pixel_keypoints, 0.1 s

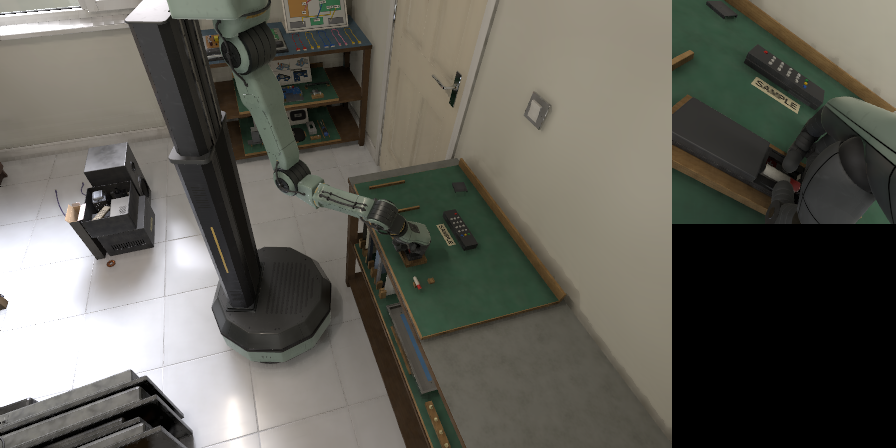R 245 85 1317, -2 63 78, 98 -14 14, 3, tips 23 41 128, 24 74 130, 8 53 81, -13 50 72. Camera 1087, 0 -66 -75

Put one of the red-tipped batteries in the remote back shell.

R578503499567537499576534500t500498500i500500501m500500507r500499505
